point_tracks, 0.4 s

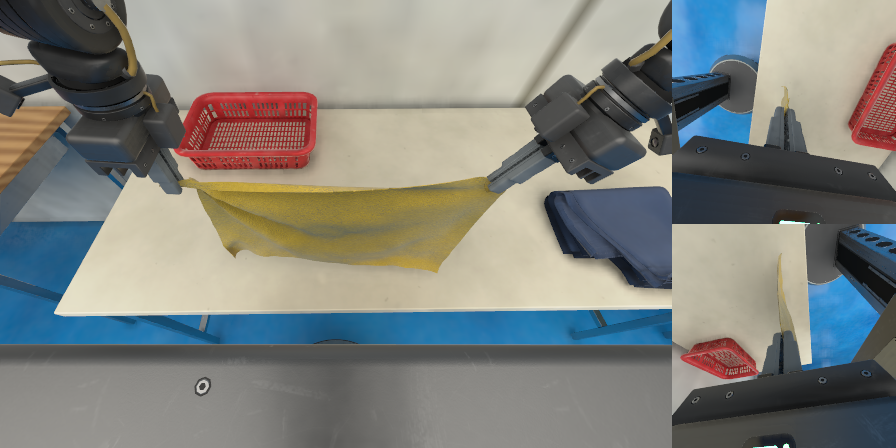R 227 -59 355, -41 48 78, 0 85 -52, 2. L -227 -57 353, -9 52 85, -1 -85 52, 3. Base. Head 0 58. Camera 1398, 0 -53 -85
0: (603.8, 109.2, 0.261)
1: (495.3, 174.3, 0.360)
2: (500.8, 186.6, 0.349)
10: (116.7, 101.3, 0.251)
11: (174.2, 175.3, 0.359)
12: (168.7, 188.0, 0.347)
base: (0.000, 0.000, 0.000)
head: (0.001, 1.012)

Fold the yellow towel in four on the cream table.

0: (602.4, 112.8, 0.263)
1: (495.0, 177.1, 0.362)
2: (500.4, 189.1, 0.350)
10: (117.8, 104.0, 0.252)
11: (173.6, 178.1, 0.359)
12: (168.5, 189.6, 0.348)
